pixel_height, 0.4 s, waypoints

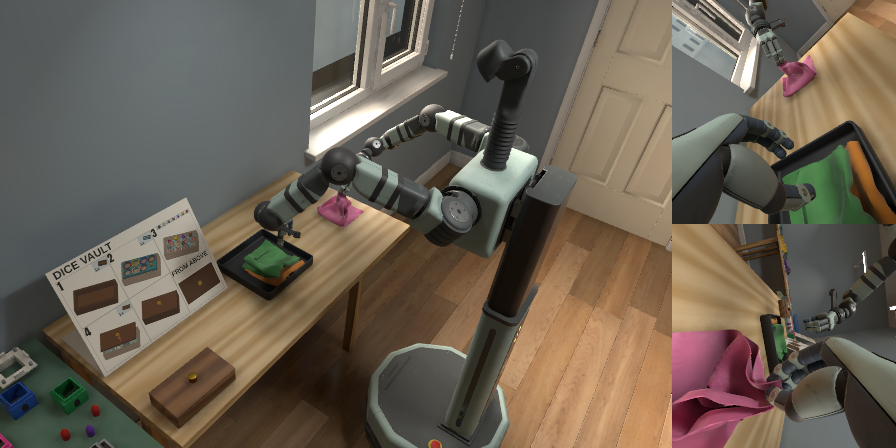R 107 1107 1597, -55 82 -18, -20 -33 -92, 0, tips 14 35 103, 20 46 104, 4 45 104, -8 36 47. L -74 1051 1255, 2 100 8, -26 9 -96, 40, tips 13 -13 104, 20 -66 105, 5 -66 105, -9 -33 55. Base. Camera 1194, 5 62 79, 100 -8 0

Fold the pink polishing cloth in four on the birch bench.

R339190085501497503500t501511496i499494498m500496498r500500500 L283237143500500500501t500500500i500500500m500501500r500500500
